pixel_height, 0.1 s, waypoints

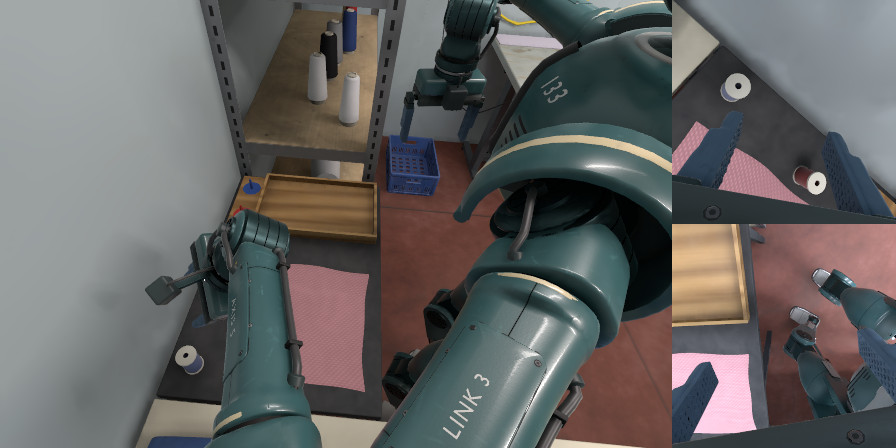R 212 381 560, 1 100 0, 99 -1 10, 110. L -194 475 240, -56 82 7, -34 -31 89, 63. Base. Camera 686, 3 77 64, 100 -4 0

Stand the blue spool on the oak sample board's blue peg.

R433132305498500499500 L176317216471551523493 B500500500
